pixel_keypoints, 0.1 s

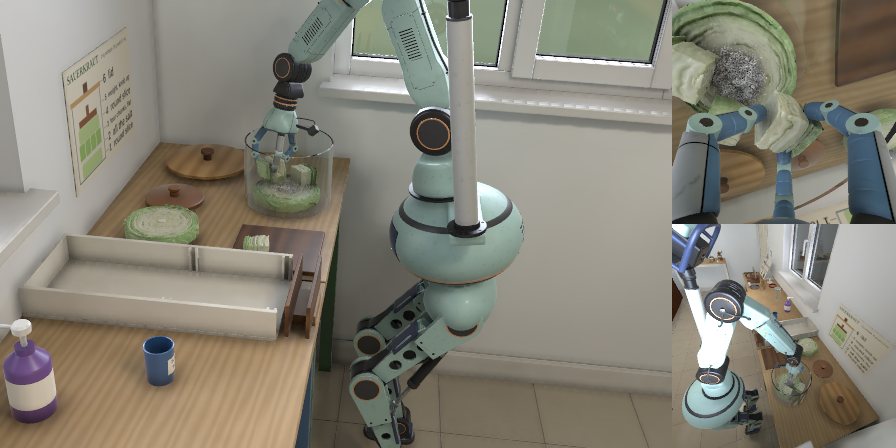R -164 -158 2003, -22 92 33, -74 6 -67, 50, tips 0 -29 146, 28 17 146, -31 19 147. Base. Camera 924, 5 -88 -47

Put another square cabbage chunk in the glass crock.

R445359507445424505428424510t499504499i482497495m522493493
